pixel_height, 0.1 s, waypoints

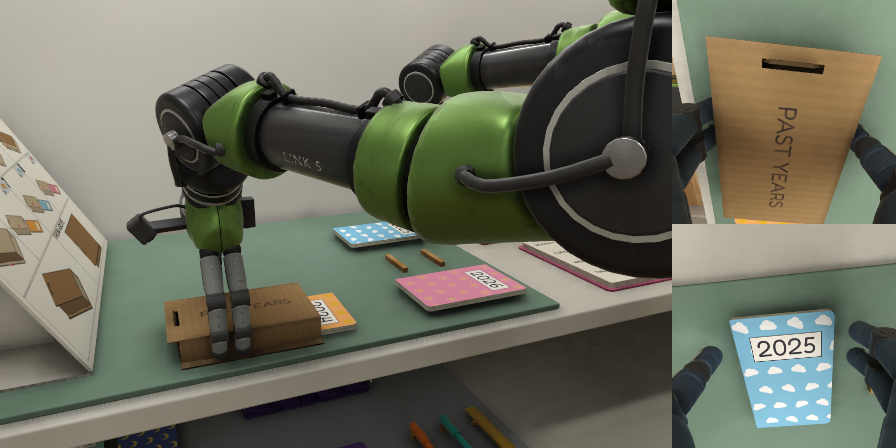R 114 251 877, 0 100 0, 34 0 -94, 100, tips 0 -59 146, 12 58 146, -12 58 146. L -129 271 538, 0 100 0, -33 1 94, 93, tips 0 55 145, 12 -55 146, -12 -55 147. Base. Camera 300, 0 29 96, 100 2 0

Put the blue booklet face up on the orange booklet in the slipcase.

R405225026501501499501t500499500i500500500m500500500 L222317028501500501486t500488501i500511500m500511500 B500500500
